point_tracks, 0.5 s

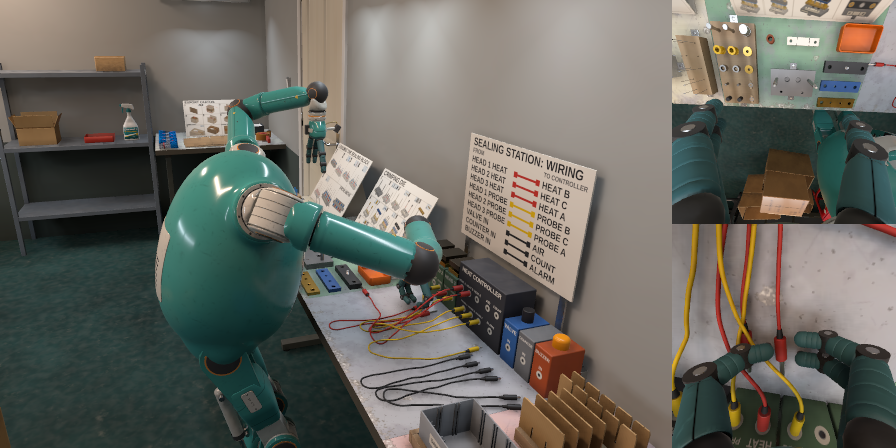R 229 235 1470, 2 96 29, -51 -24 83, 20, tips 0 -19 129, 12 18 131, -12 18 131. L -64 -205 1725, -1 94 34, 31 33 -89, 126, tips 0 75 145, 12 -74 147, -12 -74 147. Base. Camera 733, 1 -94 -34
0: (415.3, 265.7, 1.435)
1: (418.6, 307.0, 1.453)
2: (409.7, 301.9, 1.486)
3: (0.000, -0.019, 0.129)
4: (0.012, 0.018, 0.131)
5: (-0.012, 0.018, 0.131)
10: (316.2, 127.2, 1.685)
11: (322.5, 167.7, 1.660)
12: (310.6, 158.2, 1.791)
13: (0.000, 0.075, 0.145)
14: (0.012, -0.074, 0.147)
15: (-0.012, -0.074, 0.147)
base: (0.000, 0.000, 0.000)

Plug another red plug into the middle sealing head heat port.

0: (413.1, 269.2, 1.446)
1: (419.2, 311.0, 1.452)
2: (410.3, 307.1, 1.487)
3: (0.000, -0.020, 0.130)
5: (-0.012, 0.019, 0.131)
10: (316.3, 127.3, 1.685)
11: (322.5, 167.8, 1.660)
12: (310.6, 158.3, 1.791)
